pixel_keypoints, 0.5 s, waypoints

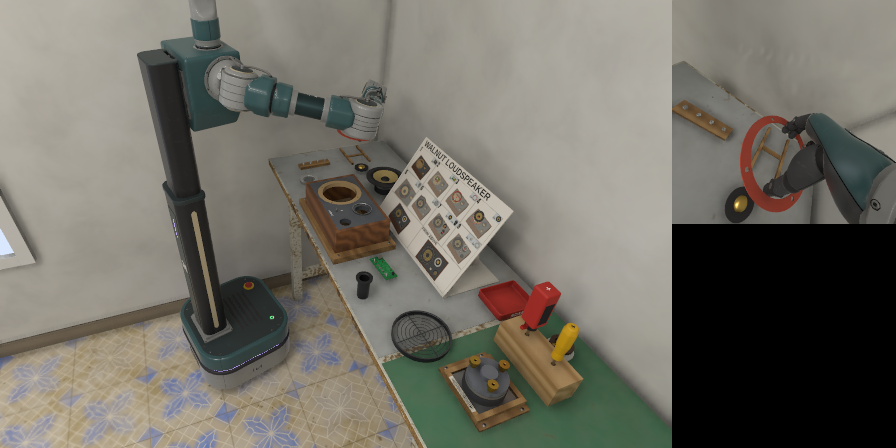R 72 -352 1678, -3 78 62, -36 -59 72, 83, tips 15 0 126, 24 98 125, 6 98 126, -10 41 66, -21 39 59. Base. Camera 898, 3 -79 -62

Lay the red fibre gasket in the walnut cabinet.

R515332431520391429507369438t502467487i501509498m499528493r500500500l499500500 B499500500
